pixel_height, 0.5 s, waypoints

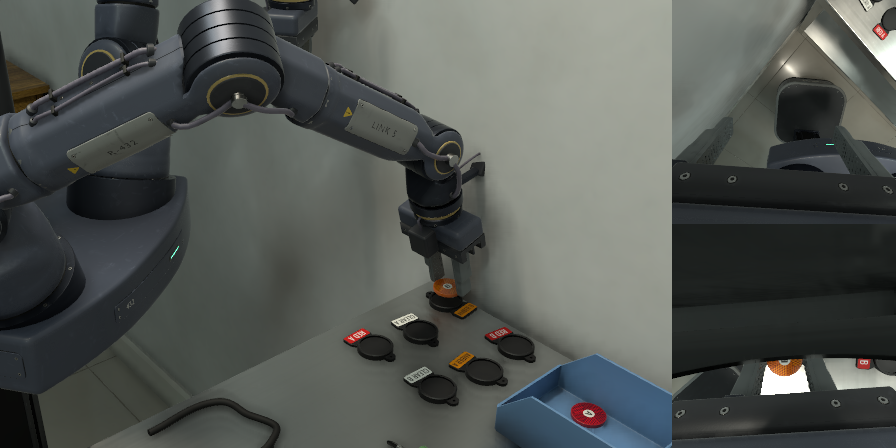R 161 615 1002, 21 96 18, 65 0 -76, 39. L -60 394 1155, 0 100 0, -23 0 -97, 110. Camera 653, 0 47 88, 100 0 0

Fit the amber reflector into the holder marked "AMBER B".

R447287024502500497497 L292089259500500500500
